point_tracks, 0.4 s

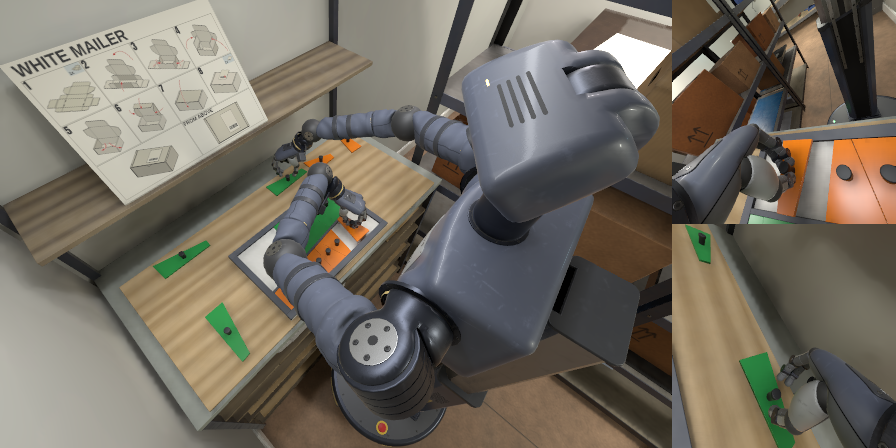R -184 -194 1135, -1 56 83, -99 -12 7, 35, tips 15 22 124, 24 72 125, 6 72 125, -9 40 66, -21 39 60. L 53 -3 1005, -1 56 83, -98 -15 9, 7, tips 15 -35 124, 24 -56 125, 6 -57 125, -10 -42 56, -22 -41 51. Base. Camera 889, 1 -56 -83
0: (282.3, 147.3, 1.036)
1: (293.7, 172.6, 1.133)
2: (279.4, 171.0, 1.137)
3: (0.015, 0.022, 0.124)
4: (0.024, 0.072, 0.125)
5: (0.006, 0.072, 0.125)
6: (-0.009, 0.040, 0.066)
7: (-0.021, 0.039, 0.060)
10: (352.9, 199.6, 0.906)
11: (346.9, 221.5, 1.006)
12: (354.7, 222.7, 1.004)
13: (0.015, -0.035, 0.124)
14: (0.024, -0.056, 0.125)
15: (0.006, -0.057, 0.125)
16: (-0.010, -0.042, 0.056)
17: (-0.022, -0.041, 0.051)
base: (0.000, 0.000, 0.000)

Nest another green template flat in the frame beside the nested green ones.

0: (283.1, 151.1, 1.050)
1: (292.9, 175.7, 1.147)
2: (281.4, 174.3, 1.150)
3: (0.015, 0.026, 0.124)
4: (0.024, 0.066, 0.125)
5: (0.006, 0.066, 0.126)
7: (-0.021, 0.039, 0.059)
10: (351.6, 200.8, 0.916)
11: (347.6, 223.3, 1.014)
12: (353.4, 223.9, 1.013)
13: (0.017, -0.047, 0.120)
14: (0.021, -0.047, 0.122)
15: (0.006, -0.053, 0.124)
16: (-0.010, -0.043, 0.056)
17: (-0.021, -0.041, 0.051)
